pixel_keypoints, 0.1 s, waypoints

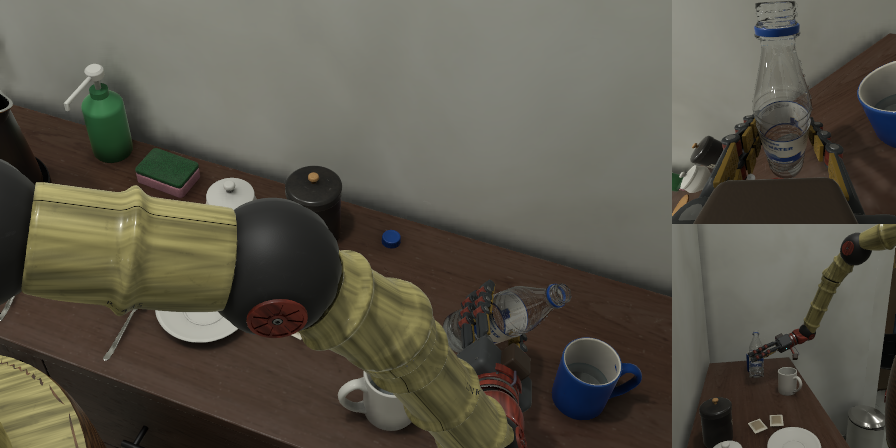R 223 125 1231, 20 -45 87, 71 68 19, 60. Camera 1118, 1 -67 -74

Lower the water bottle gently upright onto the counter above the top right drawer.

R654707499641609503680660497
